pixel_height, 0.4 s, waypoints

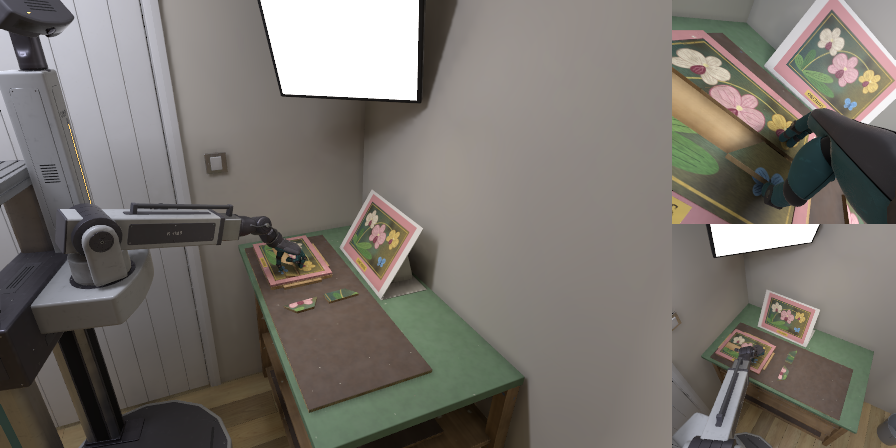R -176 813 1350, 0 100 0, 93 0 37, 62, tips 15 7 123, 24 84 123, 6 85 123, -8 29 72, -17 31 61. Base. Camera 868, 0 42 91, 100 0 0

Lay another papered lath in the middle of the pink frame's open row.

R292265053500500500498t500503500i500500500m500501500r500501504l499501509 B500500500
